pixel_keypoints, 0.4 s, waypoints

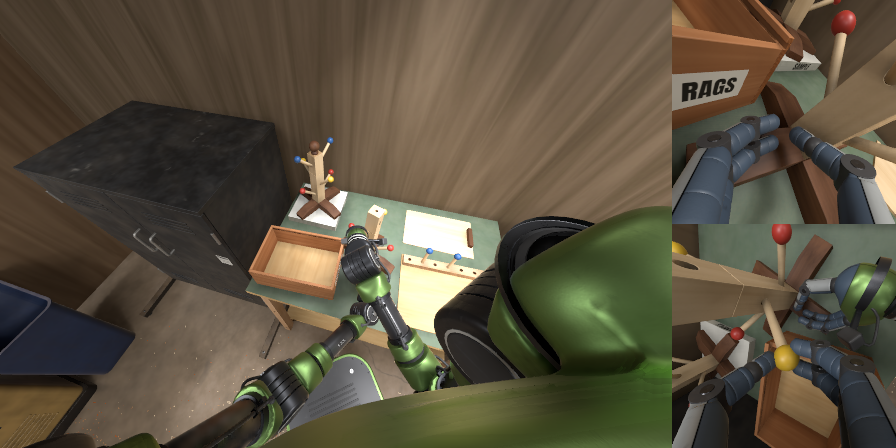R 69 72 764, 6 20 98, 6 98 -20, 12, tips 0 -15 144, 12 15 146, -12 15 145. L 98 146 917, -23 -47 85, 79 -60 -12, 9, tips 0 14 145, 12 -13 147, -12 -12 147. Camera 883, 0 -60 -80

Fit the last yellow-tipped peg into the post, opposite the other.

R525513520522521514522530516t500530482i500474488m500476489 L532583508527549506518558508t500500500i500500499m500483503
